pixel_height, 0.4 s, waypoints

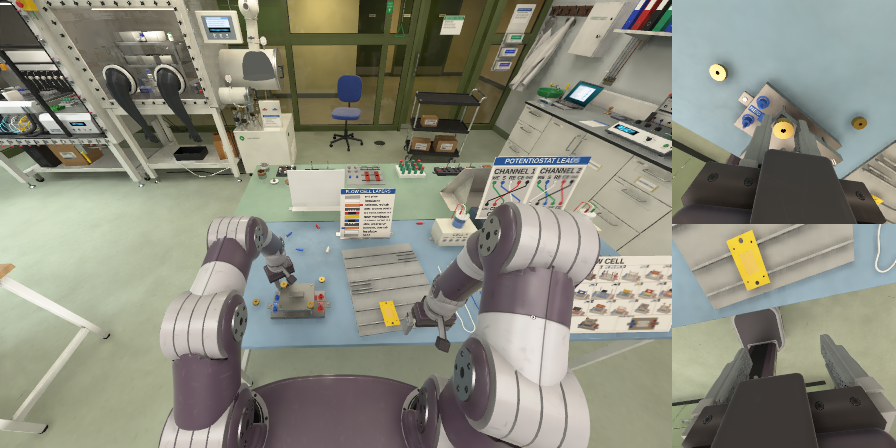R 258 681 266, 0 100 1, 100 0 1, 94. L -204 771 470, 0 100 0, 85 0 52, 33. Base. Camera 868, 0 69 72, 100 0 0

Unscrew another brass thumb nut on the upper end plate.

R422328186499500500500 L283283097500609501500 B500500500
